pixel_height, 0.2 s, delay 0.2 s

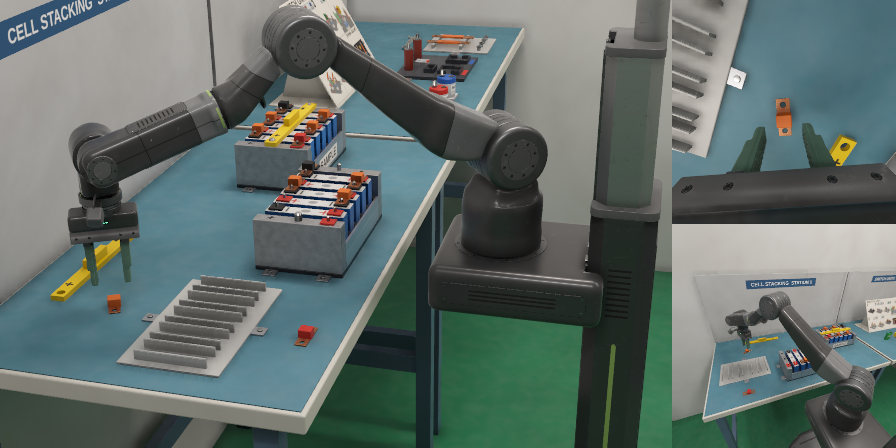R -401 788 1601, 0 100 0, -98 0 -19, 43. Base. Camera 845, -1 40 92, 100 3 0

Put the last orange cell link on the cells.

R110279049500501500500 B500500500
